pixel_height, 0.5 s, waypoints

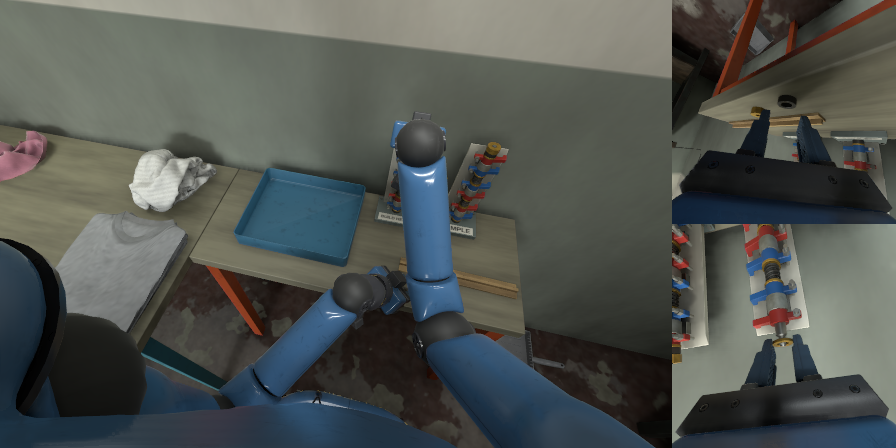R 176 462 566, 20 56 80, -97 0 24, 26. L 167 717 313, 61 71 36, -51 0 86, 39. Base. Camera 756, 0 82 57, 100 0 0

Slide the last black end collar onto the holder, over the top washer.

R414136283495500502491 L404289019500500500477 B500500500
